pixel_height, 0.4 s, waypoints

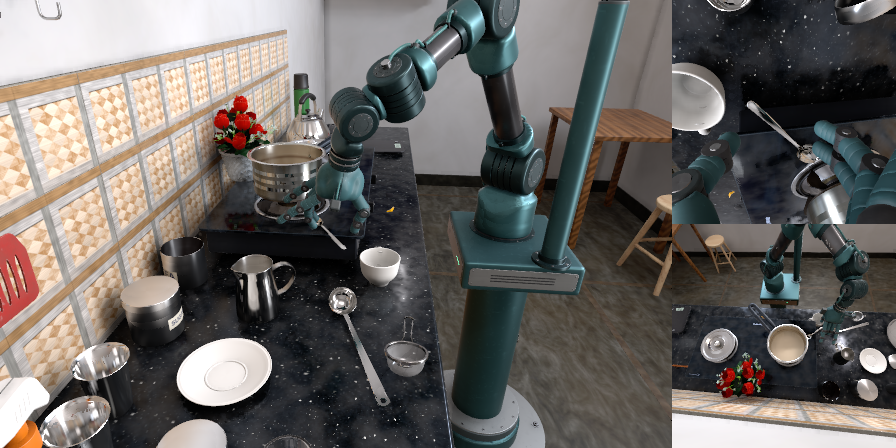R -9 401 836, -16 95 26, -98 -18 6, 68, tips 0 -51 145, 35 102 129, 12 36 147, -12 35 147, -35 102 129. Camera 545, 0 44 90, 100 0 0

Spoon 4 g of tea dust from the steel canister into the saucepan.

R338224144507540525473t500515500i500500500m500488500r500488500l500499501
